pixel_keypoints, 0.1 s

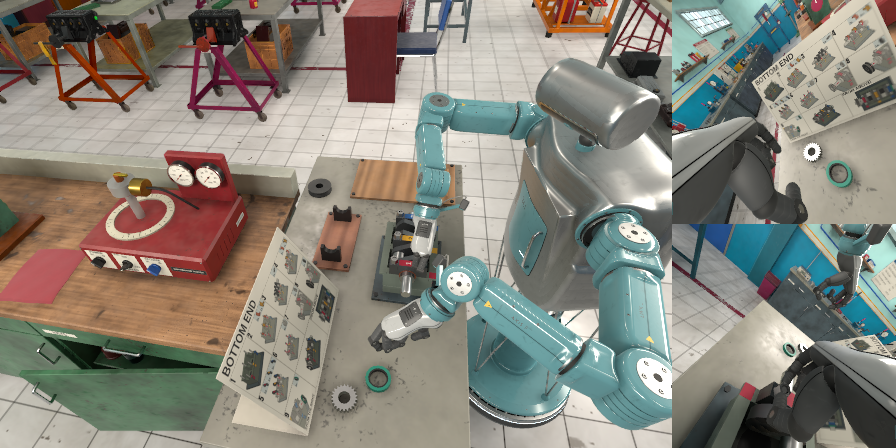R 227 109 1024, 7 71 70, -38 67 -64, 5, tips 17 32 106, 19 60 108, 7 43 72. L 130 246 790, 8 71 70, 96 -24 13, 31, tips 16 -15 108, 16 -79 109, 6 -44 74. Base. Camera 938, -7 -71 -70

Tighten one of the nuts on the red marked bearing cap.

R588513501586556497583562504t501511496i501488494m500500497 L564629500573673500551682501t500500500i500500500
